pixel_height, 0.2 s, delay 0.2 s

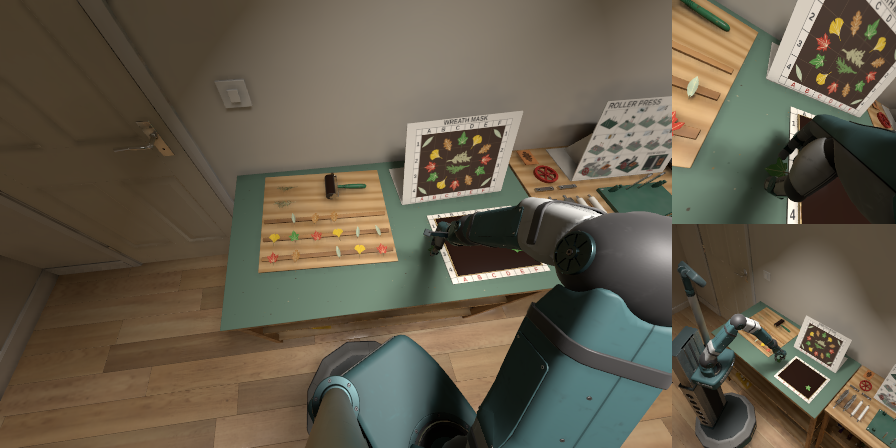R 322 724 329, -12 96 -24, 35 27 90, 18, tips 15 23 124, 15 68 125, 7 44 72. Base. Head 58 60. Camera 788, 0 87 50, 100 0 0

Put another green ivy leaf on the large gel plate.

R459248055513448457496t500503500i500498500m500500500 B500500500 E500500
